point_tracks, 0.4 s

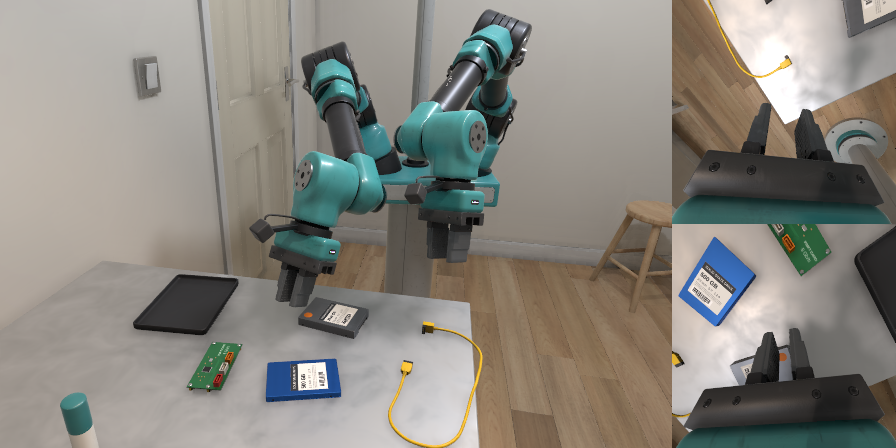R -69 115 761, -26 96 2, -84 -24 49, 17. L 182 48 787, -7 100 7, -56 -10 82, 32. Camera 462, 0 -92 -39
0: (311.6, 222.4, 0.758)
1: (301.1, 299.0, 0.752)
2: (282.8, 291.8, 0.769)
10: (452.1, 178.9, 0.778)
11: (434.4, 249.8, 0.808)
12: (458.3, 254.5, 0.765)

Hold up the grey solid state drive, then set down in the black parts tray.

0: (304.4, 218.7, 0.759)
1: (323.0, 296.1, 0.770)
2: (268.2, 287.9, 0.777)
10: (447.8, 190.8, 0.774)
11: (428.4, 261.5, 0.803)
12: (455.8, 266.8, 0.766)
